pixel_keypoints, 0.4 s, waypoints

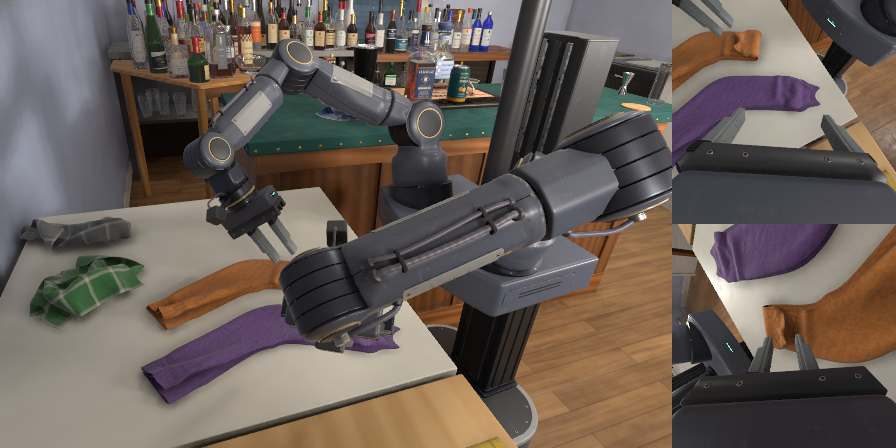R -103 53 836, 54 77 34, -83 42 36, 31. L 8 138 614, 9 33 94, 98 12 -13, 110. Base. Camera 1301, 4 -87 -49

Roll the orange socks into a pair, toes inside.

R430450477467528492440537488 L497626500 B500500500
